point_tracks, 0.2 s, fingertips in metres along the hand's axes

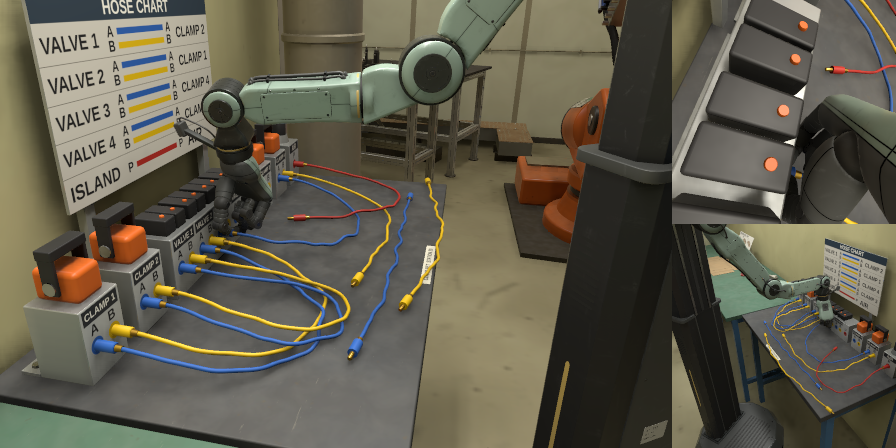R -206 25 1020, -27 96 3, 46 10 88, 2, tips 16 41 128, 24 70 131, 8 54 76, -13 51 67. Base. Camera 462, 0 -92 -39
0: (244.0, 175.8, 1.017)
1: (223.9, 235.7, 1.010)
2: (231.2, 236.6, 1.030)
3 thumb: (0.016, 0.041, 0.128)
4 index: (0.024, 0.070, 0.131)
5 middle: (0.008, 0.054, 0.076)
6 ring: (-0.013, 0.051, 0.067)
base: (0.000, 0.000, 0.000)

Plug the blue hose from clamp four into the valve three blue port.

0: (244.0, 176.1, 1.016)
1: (223.5, 235.9, 1.009)
2: (231.6, 237.0, 1.030)
3 thumb: (0.018, 0.038, 0.128)
4 index: (0.024, 0.073, 0.131)
6 ring: (-0.013, 0.051, 0.068)
base: (0.000, 0.000, 0.001)
